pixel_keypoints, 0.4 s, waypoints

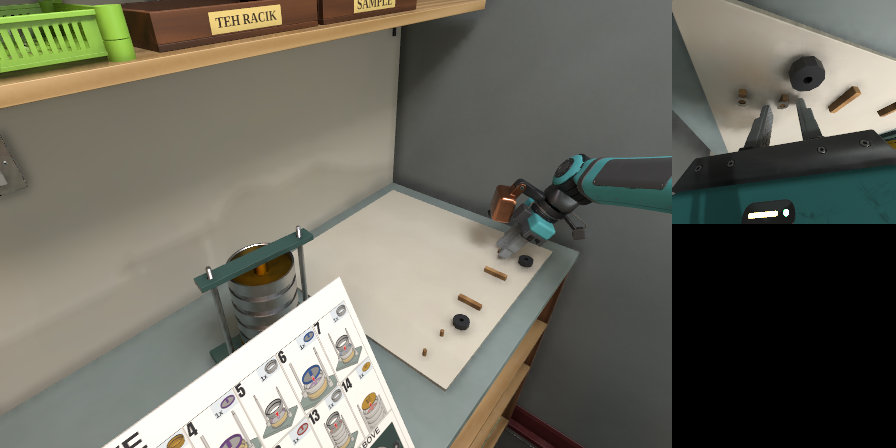R 404 57 930, -46 67 59, -23 55 -80, 33. Base. Camera 1407, -3 -83 -56

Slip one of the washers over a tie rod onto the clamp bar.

R704483500666530486666537514 B500500500
